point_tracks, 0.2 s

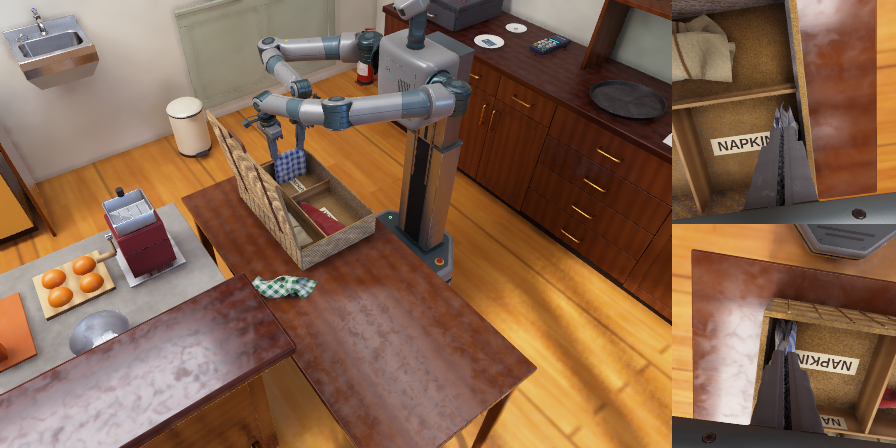R -152 -328 2074, -7 73 68, 57 58 -57, 2. L -252 -278 2024, 5 68 73, -57 -58 58, 3. Base. Camera 1403, -1 -70 -71
0: (299.5, 119.9, 1.993)
1: (297.5, 143.6, 2.080)
2: (300.3, 146.2, 2.067)
10: (269.0, 131.5, 1.936)
11: (272.1, 153.9, 2.030)
12: (274.9, 156.7, 2.017)
base: (0.000, 0.000, 0.000)

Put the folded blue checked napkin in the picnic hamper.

0: (300.0, 121.6, 1.996)
1: (297.9, 145.2, 2.083)
2: (300.7, 147.8, 2.070)
10: (269.4, 133.4, 1.939)
11: (272.7, 155.8, 2.033)
12: (275.1, 158.3, 2.022)
